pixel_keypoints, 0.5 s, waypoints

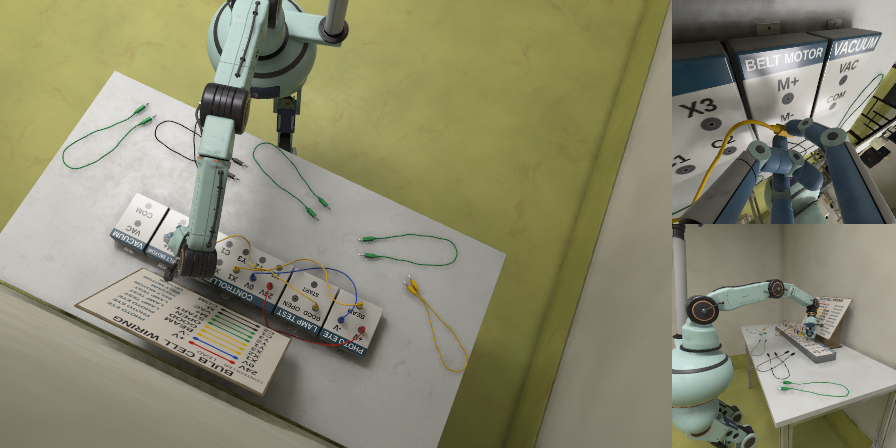R -403 27 1467, -38 -23 90, -36 -86 -37, 17, tips 0 28 101, 12 4 146, -9 0 145. Base. Camera 1531, 11 -30 -95

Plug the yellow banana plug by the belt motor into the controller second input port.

R352527479348515479344504482t500500499i492497496m509501496 B500499500
